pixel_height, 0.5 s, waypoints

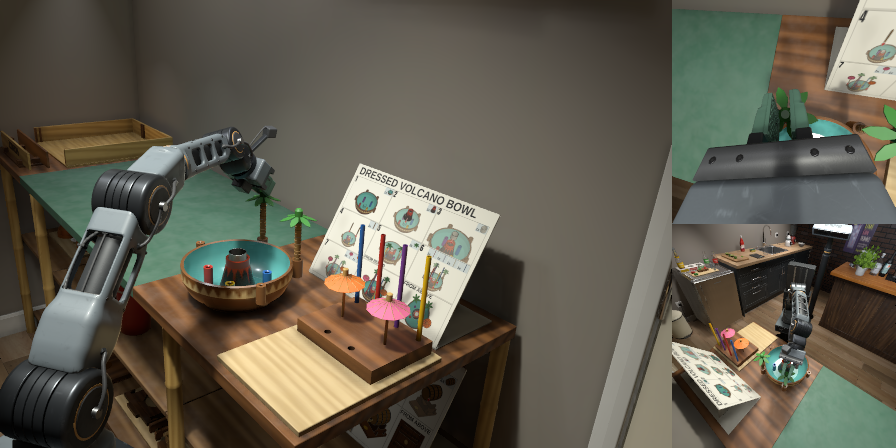R -145 443 1324, 39 66 64, 85 1 -53, 16. Base. Camera 668, 2 37 93, 100 -6 0

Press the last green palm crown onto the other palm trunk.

R263186221500500500520 B500500500
